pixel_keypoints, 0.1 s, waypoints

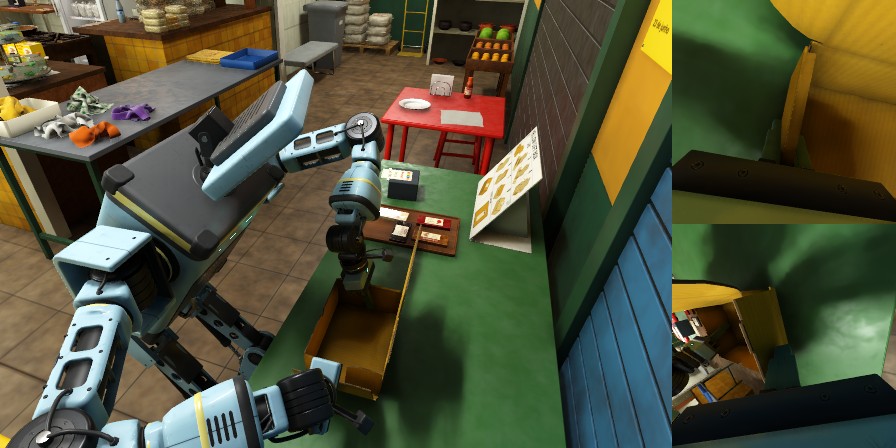R -11 318 774, 16 33 93, -24 93 -28, 0. L 93 206 1077, 34 82 46, -29 56 -77, 9. Base. Camera 810, 1 -82 -57

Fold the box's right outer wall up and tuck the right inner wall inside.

R482751508496736508492756505 L519565500533619504535611498 B500500500
